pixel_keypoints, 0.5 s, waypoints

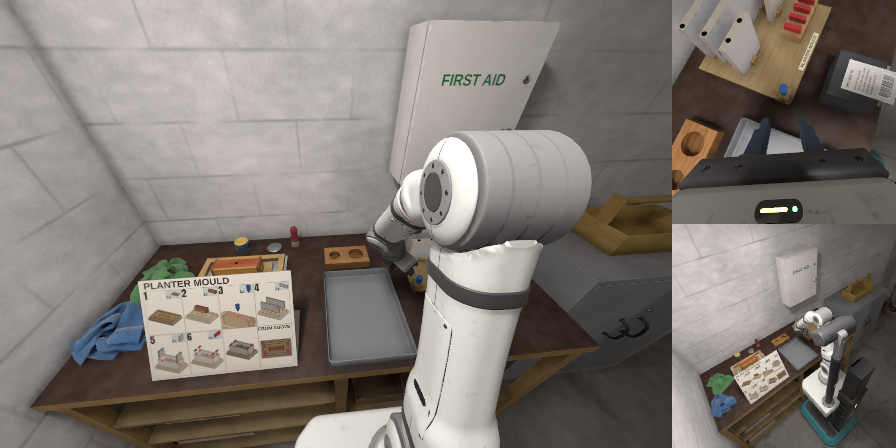R 224 140 724, 47 51 72, 51 51 -69, 39. Base. Head -5 36. Camera 704, 0 -81 -59

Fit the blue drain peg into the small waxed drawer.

R575547609577559594589575600
